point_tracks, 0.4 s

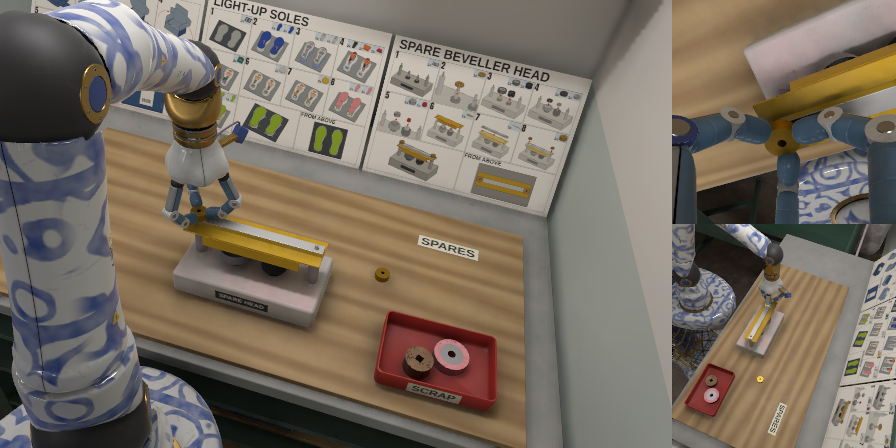R -217 -14 844, -13 73 67, 40 66 -63, 20, tips 0 -19 131, 15 7 131, -14 12 131. Base. Camera 721, 13 -73 -67
0: (195.5, 153.1, 0.763)
1: (196.1, 206.4, 0.857)
2: (202.2, 222.8, 0.831)
3: (0.000, -0.019, 0.131)
4: (0.015, 0.007, 0.131)
5: (-0.014, 0.012, 0.131)
base: (0.000, 0.000, 0.000)

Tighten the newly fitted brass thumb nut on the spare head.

0: (194.8, 153.4, 0.763)
1: (195.3, 206.0, 0.857)
2: (201.5, 223.8, 0.830)
3: (0.000, -0.021, 0.131)
4: (0.018, 0.007, 0.131)
5: (-0.014, 0.014, 0.131)
